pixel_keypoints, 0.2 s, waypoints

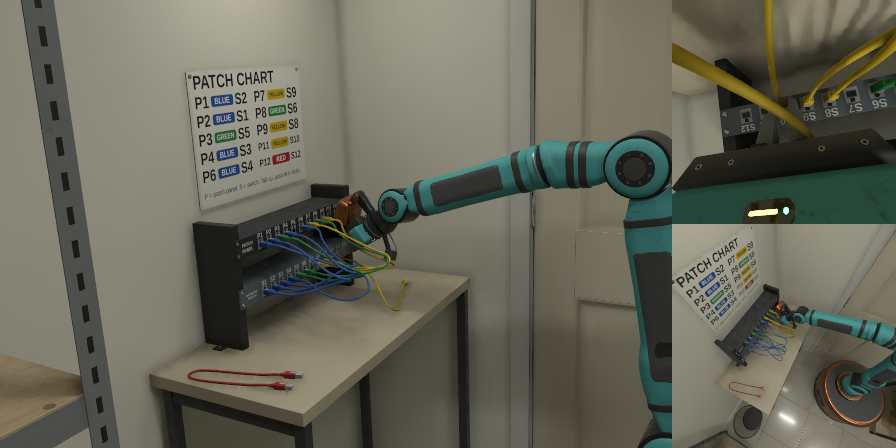R 12 79 1754, -63 55 55, -52 23 -82, 13. Camera 599, -6 -97 -23

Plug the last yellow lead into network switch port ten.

R533506501505542498501546504
